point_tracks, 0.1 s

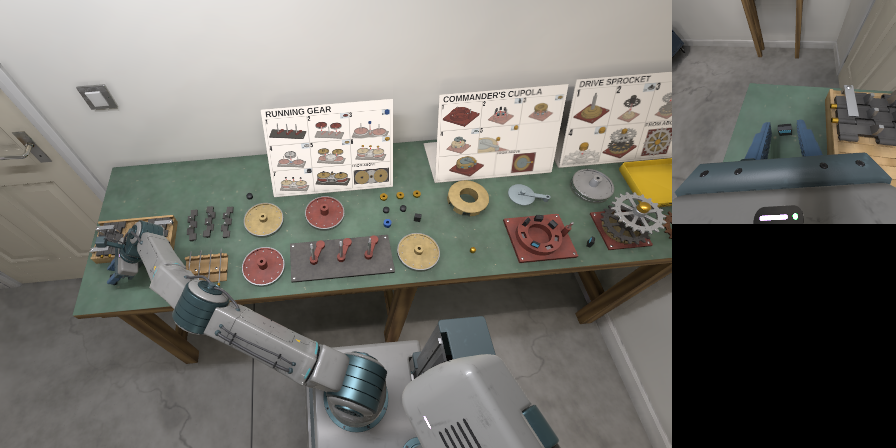R -674 151 1200, -70 54 48, -27 -81 52, 36. Base. Camera 1127, -3 -53 -84
0: (129.2, 253.3, 1.143)
1: (111.1, 281.5, 1.186)
2: (111.4, 265.2, 1.215)
base: (0.000, 0.000, 0.000)

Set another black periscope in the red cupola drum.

0: (127.9, 256.0, 1.154)
1: (109.9, 284.1, 1.196)
2: (109.9, 267.9, 1.224)
